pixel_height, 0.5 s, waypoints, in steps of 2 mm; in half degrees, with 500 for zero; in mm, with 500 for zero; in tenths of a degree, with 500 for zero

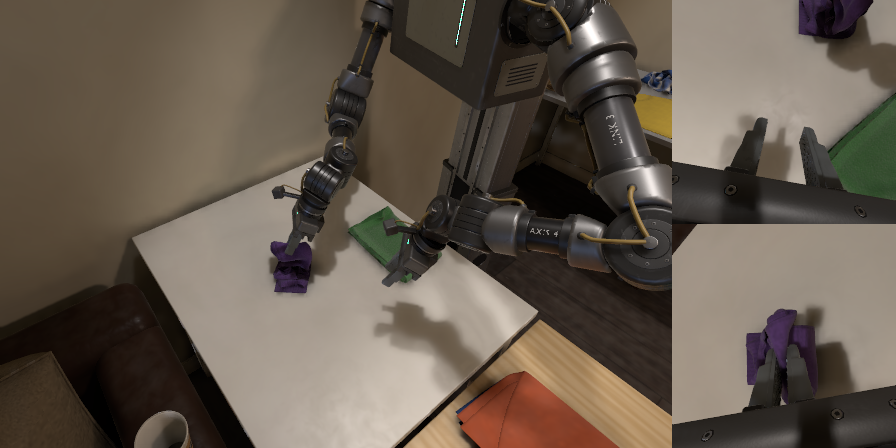R -114 743 717, -43 89 -16, -12 12 99, 8. L 121 687 584, -45 89 11, 24 0 97, 36. Base. Camera 1627, 0 68 74, 100 0 0

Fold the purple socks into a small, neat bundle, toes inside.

R292269423491466512510 L389272470 B500500500
